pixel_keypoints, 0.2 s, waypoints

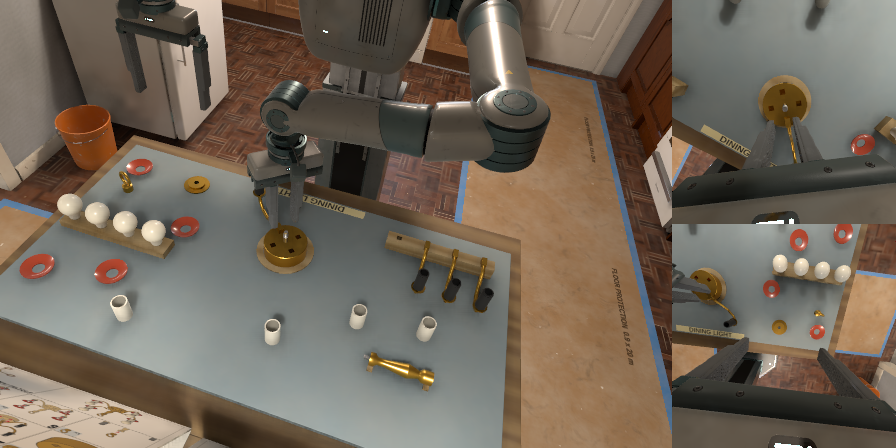R -317 -253 878, -10 67 73, -95 -28 13, 128. L -106 -13 918, -11 67 74, -90 26 -36, 34. Base. Camera 757, 10 -67 -73

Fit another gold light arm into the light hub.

R325213500371318500303290500 L475416483458487487483480483 B500500500
